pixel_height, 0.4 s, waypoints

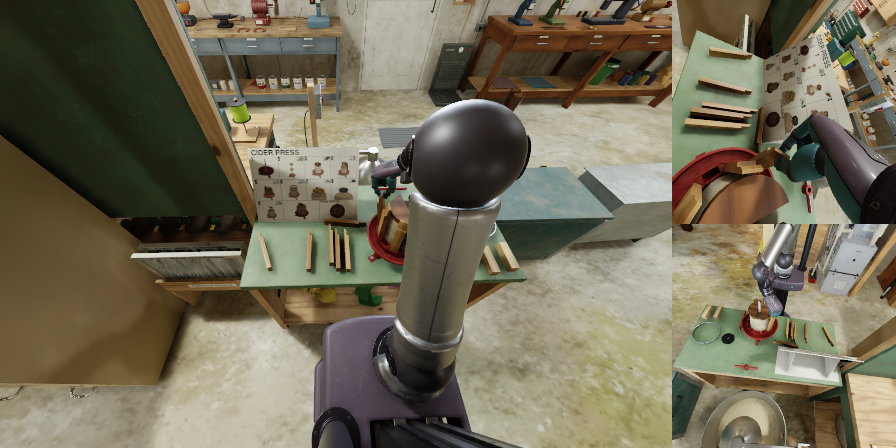R 153 529 507, 12 99 -2, -86 11 50, 0, tips 15 39 124, 16 58 126, 6 45 63, -10 43 56, -22 42 51. Base. Camera 773, 0 81 59, 100 0 0

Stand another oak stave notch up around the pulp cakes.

R386194242500500507501t501508497i501492497m500500500r500500500l500500500 B500500500
